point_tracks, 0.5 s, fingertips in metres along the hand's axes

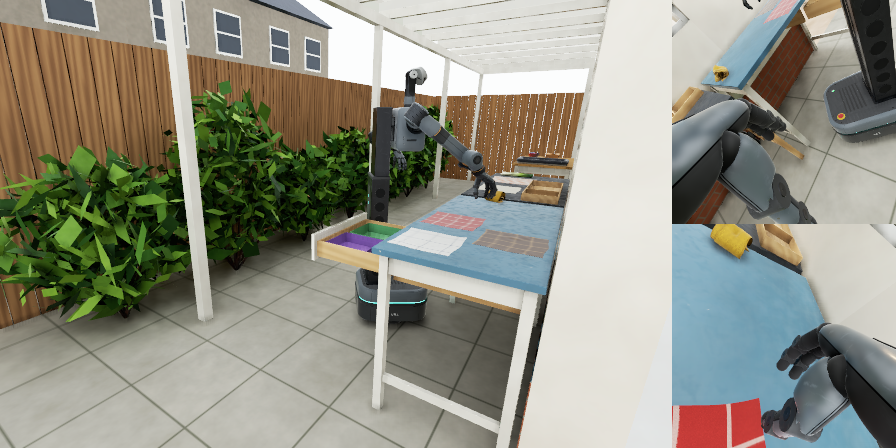R 753 -146 1809, -2 96 29, 93 -9 35, 50, tips 17 13 123, 27 80 125, 6 80 124, -16 80 121. L 499 -456 2837, -2 96 28, -38 -27 88, 96, tips 17 13 122, 29 -106 123, 6 -107 125, -18 -107 121. Base. Camera 1297, 1 -96 -29
0: (484.2, 171.4, 1.775)
1: (475.5, 195.1, 1.797)
2: (486.2, 194.3, 1.822)
3 thumb: (0.017, 0.013, 0.123)
4 index: (0.027, 0.080, 0.125)
5 middle: (0.006, 0.080, 0.124)
6 ring: (-0.016, 0.080, 0.121)
10: (397.7, 151.5, 2.803)
11: (392.9, 165.7, 2.889)
12: (400.6, 167.5, 2.786)
13 thumb: (0.017, 0.013, 0.122)
14 index: (0.029, -0.106, 0.123)
15 middle: (0.006, -0.107, 0.125)
16 ring: (-0.018, -0.107, 0.121)
base: (0.000, 0.000, 0.000)

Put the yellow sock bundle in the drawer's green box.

0: (484.2, 171.4, 1.773)
1: (475.5, 195.1, 1.796)
2: (486.2, 194.3, 1.820)
4 index: (0.026, 0.080, 0.125)
6 ring: (-0.015, 0.080, 0.121)
10: (397.9, 151.6, 2.803)
11: (393.0, 165.7, 2.888)
12: (400.7, 167.6, 2.786)
14 index: (0.030, -0.106, 0.124)
15 middle: (0.006, -0.106, 0.125)
16 ring: (-0.018, -0.106, 0.121)
base: (0.001, 0.000, -0.125)
